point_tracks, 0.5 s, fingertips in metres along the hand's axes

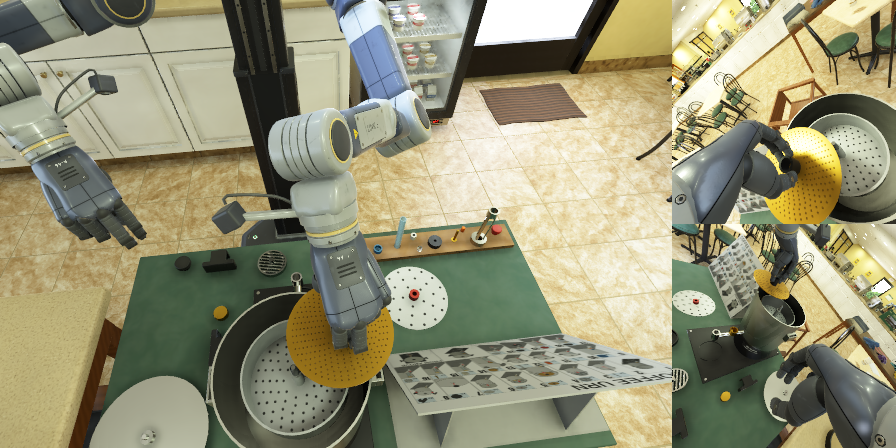R -325 5 547, 2 59 81, 66 60 -45, 28, tips 15 25 124, 23 69 126, 6 68 126, -10 40 66, -21 39 60. L 5 131 462, 2 59 81, -36 -75 55, 19, tips 16 -29 125, 24 -62 125, 7 -63 125, -10 -43 56, -22 -41 51. Base. Camera 807, -2 -59 -81
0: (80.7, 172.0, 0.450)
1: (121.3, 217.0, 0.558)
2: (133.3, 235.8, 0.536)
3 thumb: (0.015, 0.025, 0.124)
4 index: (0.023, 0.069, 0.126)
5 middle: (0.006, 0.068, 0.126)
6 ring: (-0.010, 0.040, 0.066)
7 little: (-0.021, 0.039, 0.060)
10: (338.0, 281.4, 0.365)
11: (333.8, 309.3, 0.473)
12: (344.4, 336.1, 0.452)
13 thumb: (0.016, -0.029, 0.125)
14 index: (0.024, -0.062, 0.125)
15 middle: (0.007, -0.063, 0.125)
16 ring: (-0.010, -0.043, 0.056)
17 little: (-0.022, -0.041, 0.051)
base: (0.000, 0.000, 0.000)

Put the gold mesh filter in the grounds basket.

0: (80.3, 172.1, 0.450)
1: (120.9, 217.0, 0.558)
2: (133.0, 235.9, 0.536)
7 little: (-0.021, 0.039, 0.059)
10: (272.7, 319.5, 0.352)
11: (285.1, 345.2, 0.456)
12: (290.3, 362.9, 0.443)
13 thumb: (0.017, -0.037, 0.123)
14 index: (0.023, -0.056, 0.125)
15 middle: (0.006, -0.060, 0.124)
17 little: (-0.021, -0.042, 0.052)
